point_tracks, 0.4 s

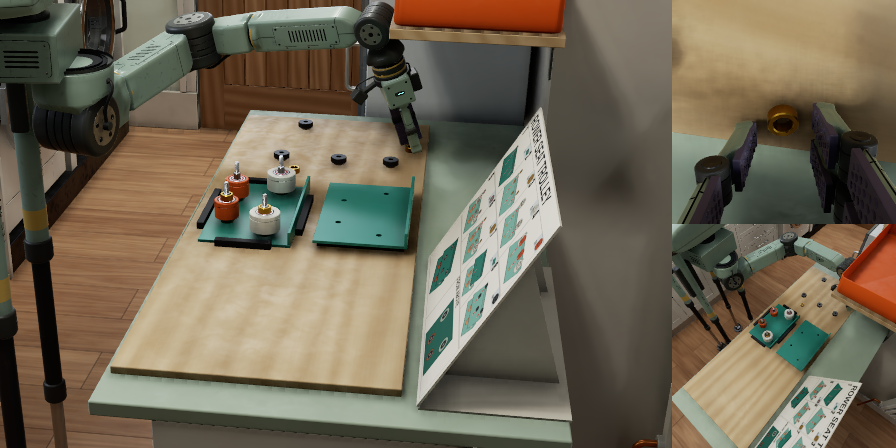R 147 -166 2171, 30 80 52, -18 -49 85, 37. Base. Camera 796, 2 -91 -42
0: (394.0, 84.1, 2.108)
1: (414.3, 143.8, 2.147)
2: (407.5, 131.3, 2.195)
base: (0.000, 0.000, 0.000)

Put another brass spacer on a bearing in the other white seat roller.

0: (395.1, 85.6, 2.110)
1: (413.7, 142.2, 2.160)
2: (410.1, 135.7, 2.185)
